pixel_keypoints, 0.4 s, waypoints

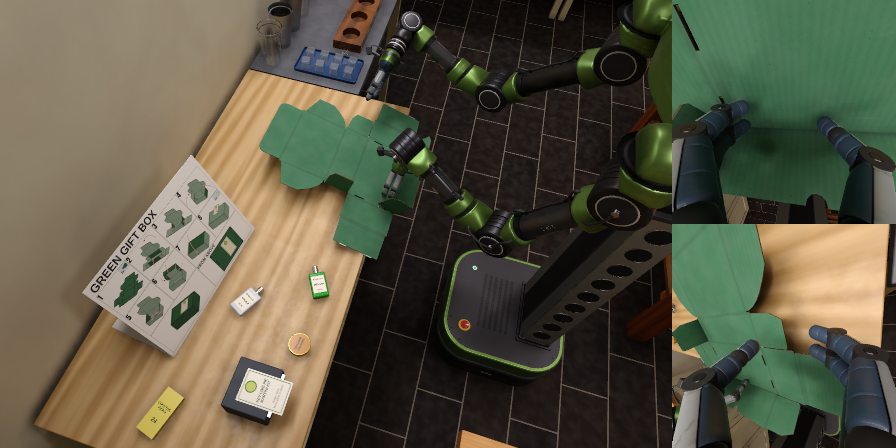R 116 -429 1576, -45 75 49, 22 -43 87, 55, tips 0 -36 146, 12 35 147, -12 36 147. L 180 -120 1500, -18 61 77, 42 -67 62, 75, tips 0 46 145, 12 -45 147, -12 -45 146. Base. Camera 2089, 3 -52 -85

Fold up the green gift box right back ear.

R540286541523337520527336529t500500499i500500500m500500500 L567401501561427503550458499t500500500i500500500m500500500 B500500500
